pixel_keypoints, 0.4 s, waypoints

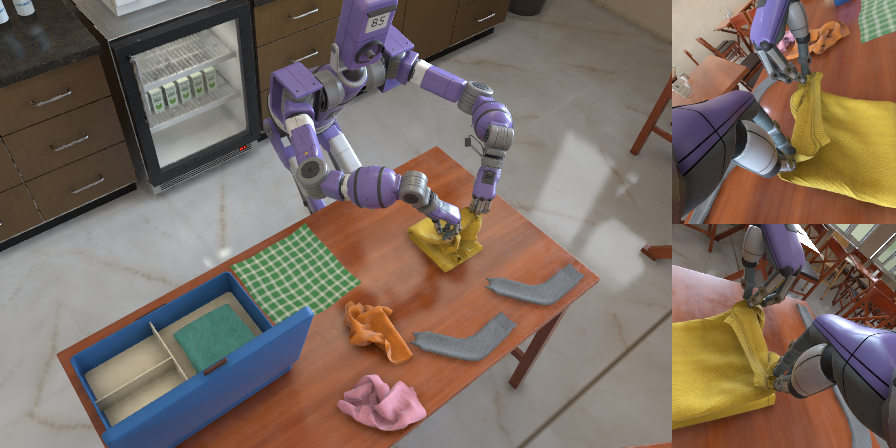R 307 19 1758, 0 64 77, 100 1 0, 0, tips 14 42 124, 22 55 126, 4 58 124, -12 52 121. L 416 -48 1825, -4 66 75, 26 -71 65, 0, tips 15 -38 125, 21 -52 126, 4 -52 125, -13 -47 121. Base. Camera 1486, 3 -64 -77

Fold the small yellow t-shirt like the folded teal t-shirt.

R615490510605529509612530509t502515494i499490496m500497499r500500500 L648454507640491508640498508t502482494i499512495m500504498r500500500
